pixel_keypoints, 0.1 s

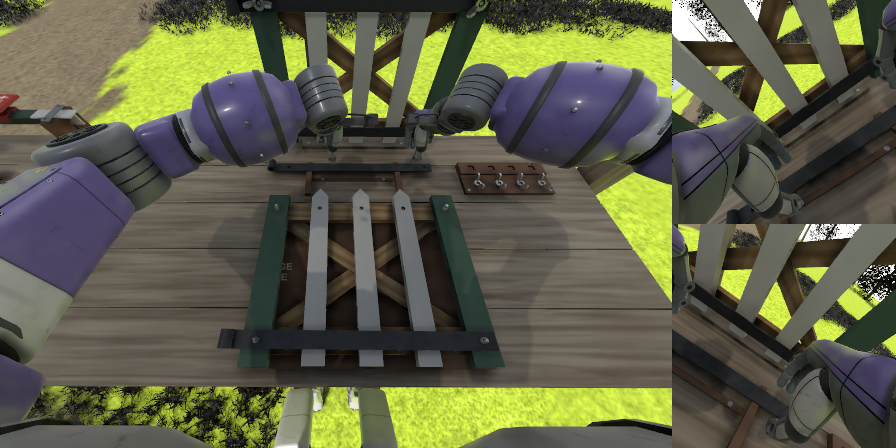R 191 -180 559, 0 50 87, 0 -87 50, 41, tips 15 19 124, 23 75 126, 6 75 125, -10 40 66. L -8 -181 559, -1 50 87, -1 87 -50, 41, tips 15 -19 124, 24 -75 126, 6 -75 125, -10 -40 66. Base. Head 0 60. Camera 1332, 0 -50 -87

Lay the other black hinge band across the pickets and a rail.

R592321578578399564574372566t500500500m500500500r500500500 L502321579501399565502372566t500501500i500500500m500500500r500500500 B500500500 E500499
